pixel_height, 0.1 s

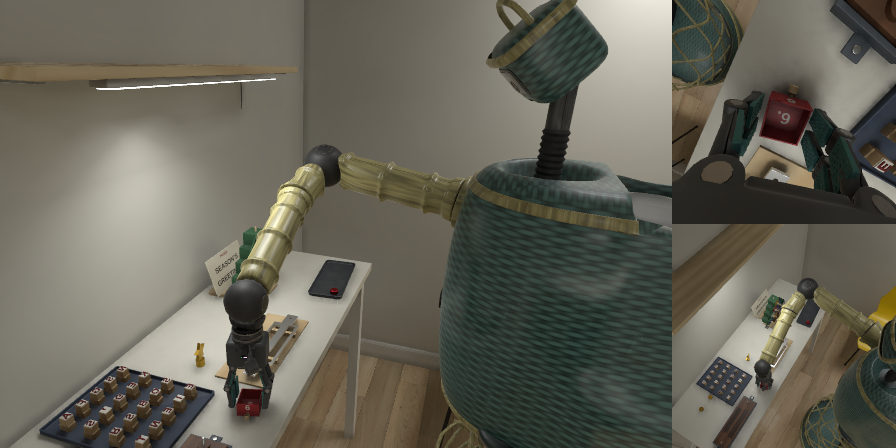R -163 686 788, 0 100 0, -100 0 2, 58. Base. Camera 722, 1 34 94, 100 -3 0

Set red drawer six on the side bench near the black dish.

R249395031500500500500 B500500500
